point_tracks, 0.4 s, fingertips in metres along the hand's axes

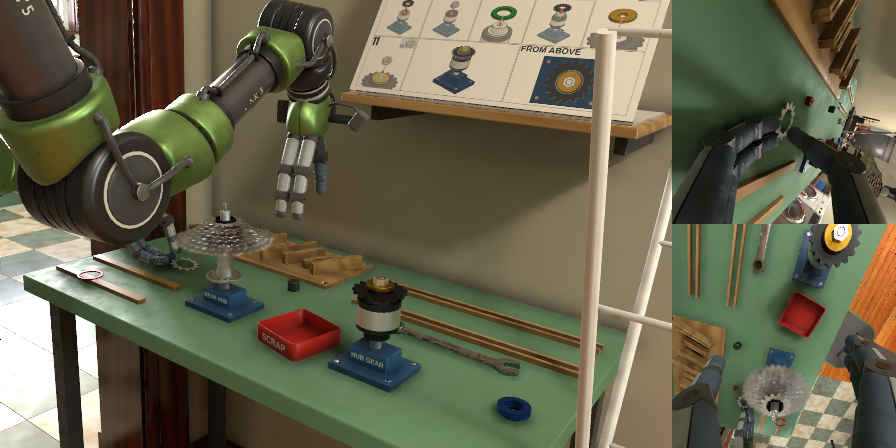R -42 -41 964, -5 96 28, -27 26 -93, 126, tips 0 -75 146, 12 74 147, -12 74 147. L -309 51 1247, 72 69 -1, 64 -67 -37, 7, tips 0 12 145, 12 -12 146, -12 -12 146. Base. Camera 435, 5 -96 -28
0: (309.0, 110.1, 0.930)
1: (320.3, 184.1, 1.032)
2: (288.7, 206.5, 0.896)
3 thumb: (0.000, -0.075, 0.146)
4 index: (0.012, 0.074, 0.147)
5 middle: (-0.012, 0.074, 0.147)
10: (121.8, 205.6, 1.248)
11: (172.3, 245.7, 1.242)
12: (164.3, 255.3, 1.252)
13 thumb: (0.000, 0.012, 0.145)
14 index: (0.012, -0.012, 0.146)
15 middle: (-0.012, -0.012, 0.146)
base: (0.000, 0.000, 0.000)

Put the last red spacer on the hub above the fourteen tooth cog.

0: (308.9, 110.1, 0.930)
1: (320.2, 184.1, 1.032)
2: (288.7, 206.4, 0.896)
10: (127.2, 182.6, 1.233)
11: (167.6, 235.3, 1.239)
12: (155.4, 242.5, 1.250)
13 thumb: (0.000, 0.015, 0.146)
14 index: (0.012, -0.014, 0.146)
15 middle: (-0.012, -0.014, 0.146)
